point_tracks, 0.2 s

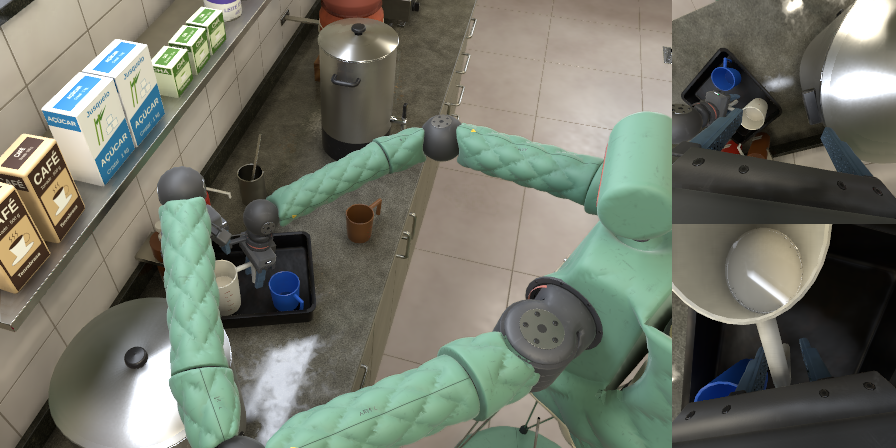R -215 139 1631, -17 74 65, -53 -62 58, 44. L -278 80 1275, 1 68 74, -74 50 -45, 110. Camera 2257, 0 -67 -74
0: (257.3, 242.7, 1.553)
1: (258.9, 283.8, 1.612)
2: (247.9, 267.6, 1.649)
10: (189.9, 222.2, 1.187)
11: (173.3, 278.6, 1.246)
12: (226.3, 245.4, 1.304)

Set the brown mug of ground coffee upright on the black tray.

0: (256.3, 236.6, 1.536)
1: (257.9, 278.3, 1.596)
2: (246.8, 262.1, 1.632)
10: (190.0, 222.2, 1.187)
11: (173.3, 278.5, 1.246)
12: (226.3, 245.4, 1.305)
